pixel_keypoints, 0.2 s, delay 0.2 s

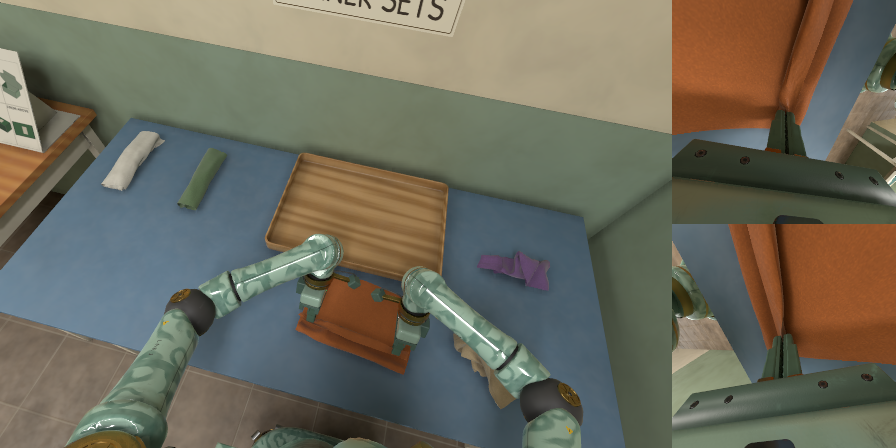R 148 302 821, -17 82 55, 24 -50 83, 2. L -61 231 852, -16 82 55, -24 51 -83, 1. Base. Camera 874, 5 -53 -85

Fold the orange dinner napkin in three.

R574635501559691499560676506 L481585500474639506476632499
